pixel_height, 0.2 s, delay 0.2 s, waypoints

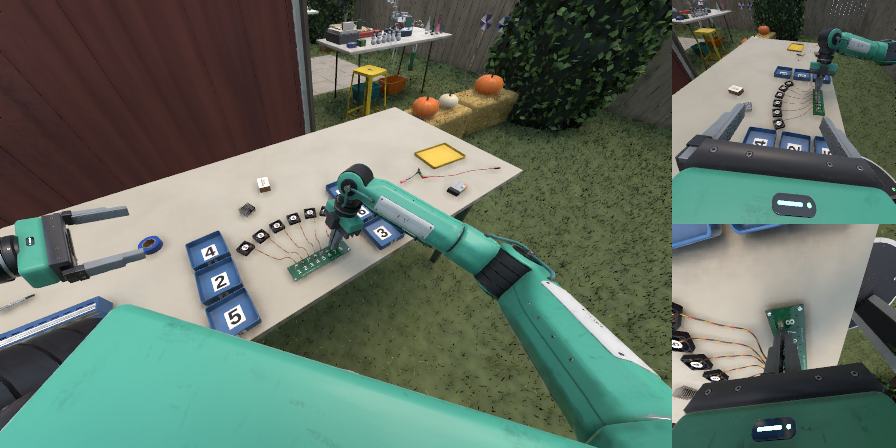R -6 532 389, -25 95 -16, 55 1 -83, 4. L -393 329 265, 70 33 63, 63 13 -77, 110. Camera 566, 0 75 66, 100 0 0

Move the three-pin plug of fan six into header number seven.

R333242034500500499497 L127231237
